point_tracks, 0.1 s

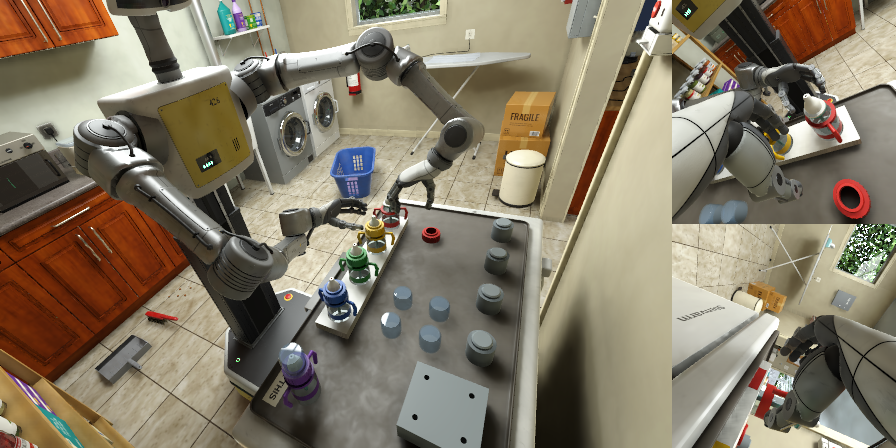R 83 -16 1015, 97 22 -5, 18 -62 77, 78, tips 11 4 134, 25 98 135, 6 98 135, -11 98 131. L 218 -55 861, 16 79 60, 96 1 -26, 66, tips 12 -10 134, 24 -92 135, 6 -92 135, -12 -93 131. Base. Camera 658, -16 -79 -60
0: (324.9, 210.4, 1.021)
1: (358.0, 227.5, 0.978)
2: (361.4, 209.8, 1.053)
3: (0.011, 0.004, 0.134)
4: (0.025, 0.098, 0.135)
5: (0.006, 0.098, 0.135)
6: (-0.011, 0.098, 0.131)
10: (411.6, 165.6, 0.789)
11: (427.7, 203.5, 0.849)
12: (396.3, 203.7, 0.872)
13: (0.012, -0.010, 0.134)
14: (0.024, -0.092, 0.135)
15: (0.006, -0.092, 0.135)
16: (-0.012, -0.093, 0.131)
base: (0.000, 0.000, 0.000)

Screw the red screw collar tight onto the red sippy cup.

0: (324.9, 210.5, 1.022)
1: (357.9, 227.5, 0.978)
2: (361.4, 209.8, 1.053)
3: (0.011, 0.003, 0.134)
5: (0.006, 0.098, 0.136)
10: (416.9, 168.3, 0.800)
11: (430.7, 201.7, 0.876)
12: (402.9, 209.8, 0.866)
13: (0.012, -0.009, 0.133)
14: (0.024, -0.093, 0.135)
